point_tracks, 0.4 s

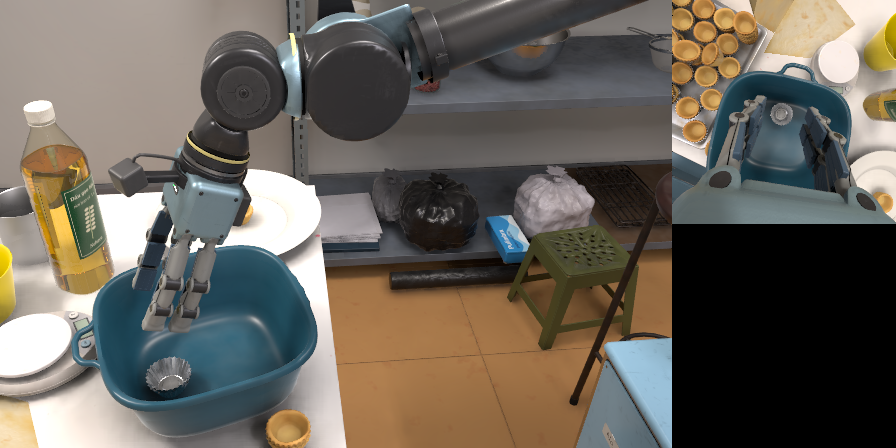R -185 76 700, -39 83 39, -38 -54 75, 57. Camera 621, 0 -82 -58
0: (197.9, 199.5, 0.653)
1: (169.9, 316.6, 0.671)
2: (157.0, 272.3, 0.729)

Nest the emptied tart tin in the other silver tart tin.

0: (227.5, 142.8, 0.622)
1: (198.8, 274.1, 0.631)
2: (178.4, 219.0, 0.707)
